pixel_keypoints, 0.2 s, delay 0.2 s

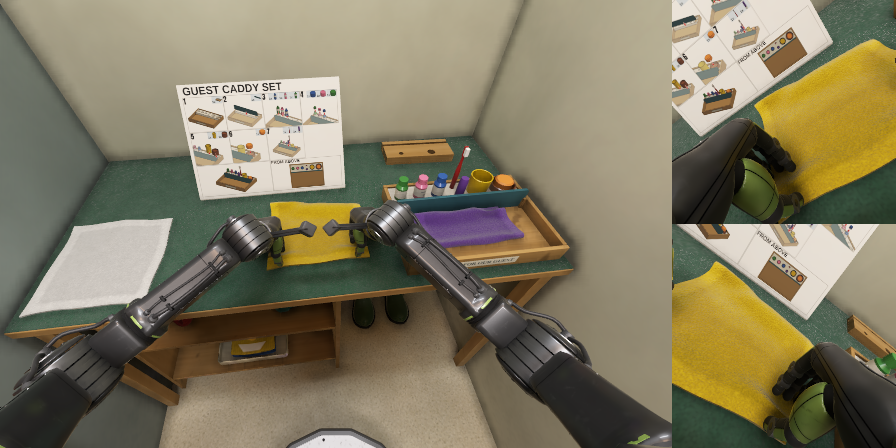R 49 43 743, -9 64 77, -15 -77 62, 24, tips 15 16 125, 21 55 126, 4 56 126, -13 55 122, -28 58 109. L -137 64 724, 7 63 77, 15 76 -63, 27, tips 14 -16 124, 21 -54 125, 4 -62 126, -13 -55 122, -28 -57 109. Base. Head 0 48. Camera 600, 0 -67 -74

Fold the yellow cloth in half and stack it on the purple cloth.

R526478504520535508518518499t500502500i500492499m500491500r500493500l500492500 L431493504443549509443533497t501488499i500506499m500506500r500506500l500506500 B500500500
